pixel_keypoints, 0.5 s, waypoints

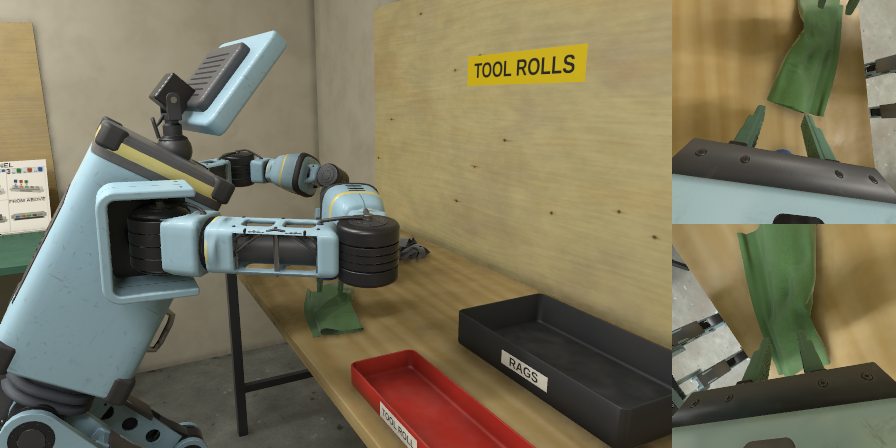R -13 139 1204, -9 89 45, 99 5 10, 35. L 9 77 1400, 8 96 -28, -99 5 -11, 51. Base. Camera 501, -2 -97 -24

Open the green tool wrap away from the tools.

R478521556468593541488594539 L499477500489544500516541500 B500500500
